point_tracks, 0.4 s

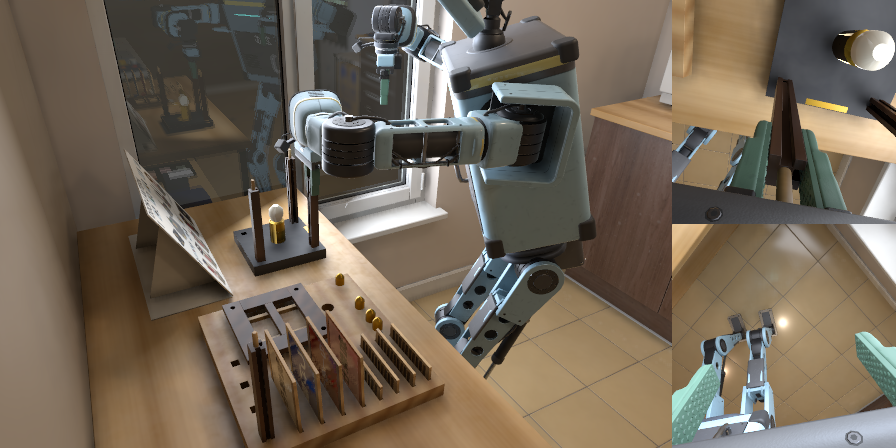R 144 -382 1508, 1 87 49, 11 -49 87, 110. L -59 -91 1289, 0 87 49, -42 -44 79, 22. Base. Camera 757, -1 -87 -49
0: (385.1, 51.6, 1.449)
1: (383.1, 99.8, 1.452)
2: (384.2, 88.0, 1.564)
10: (310.2, 142.1, 1.230)
11: (308.4, 184.0, 1.306)
12: (314.8, 190.4, 1.273)
base: (0.000, 0.000, 0.000)

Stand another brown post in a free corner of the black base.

0: (385.2, 51.6, 1.449)
1: (383.2, 99.9, 1.452)
2: (384.3, 88.0, 1.564)
10: (310.3, 145.3, 1.234)
11: (310.1, 188.5, 1.301)
12: (313.2, 191.6, 1.285)
